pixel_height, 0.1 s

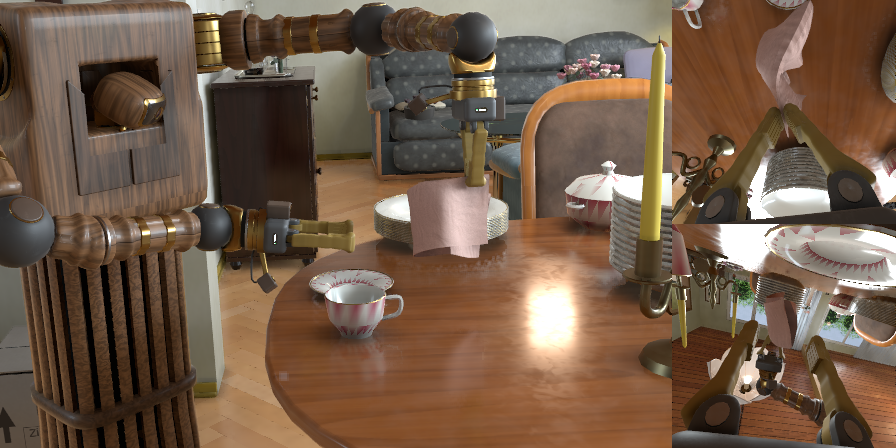R -1 349 1247, 99 11 2, -2 0 100, 60. L 200 266 1249, 1 100 -6, -10 7 99, 2. Camera 450, -1 26 97, 100 4 0

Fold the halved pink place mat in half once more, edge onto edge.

R344235101 L470175184500485500498
